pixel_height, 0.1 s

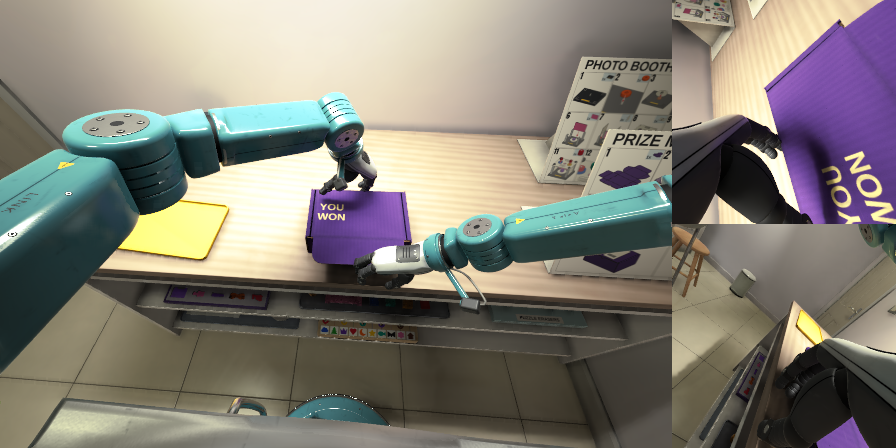R 84 531 237, -21 98 5, -96 -22 17, 40, tips 15 19 125, 22 74 125, 3 74 125. L 21 481 446, -40 91 15, -87 -32 -38, 92, tips 15 7 124, 22 -99 126, 4 -100 125. Base. Head 5 54. Camera 563, 0 81 58, 100 0 0

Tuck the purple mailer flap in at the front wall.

R377276032500504495501t500500500i500500500m497501500 L345191080498503500496t501500501i506507501m500500500 B500500500 E500500
